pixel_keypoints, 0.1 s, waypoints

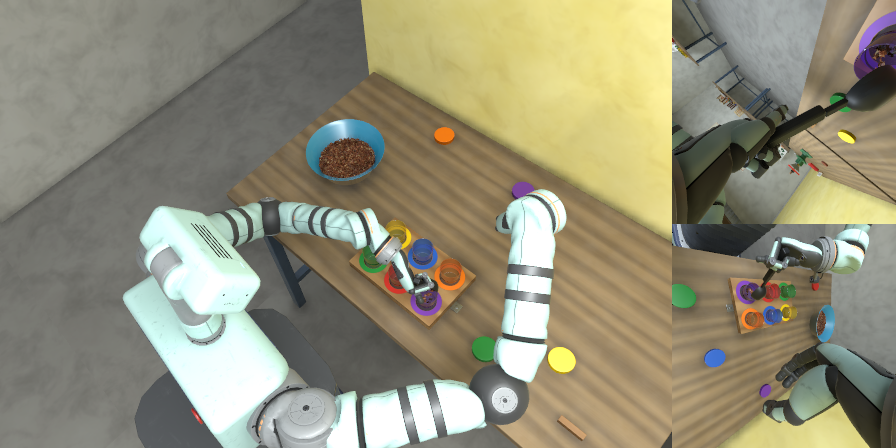R 374 14 1088, 69 17 70, -68 -17 71, 26, tips 13 20 104, 17 59 105, 4 59 105. L 224 121 1181, 99 8 6, 6 -97 23, 0, tips 55 -81 67, 19 -34 51, 4 -36 47. Base. Camera 1292, -13 -54 -83

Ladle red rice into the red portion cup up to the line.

R659494500698512502679506498t500500500i500500500m500500500 L544587497600584494600598495t500500501i500499496m500496499 B500500500
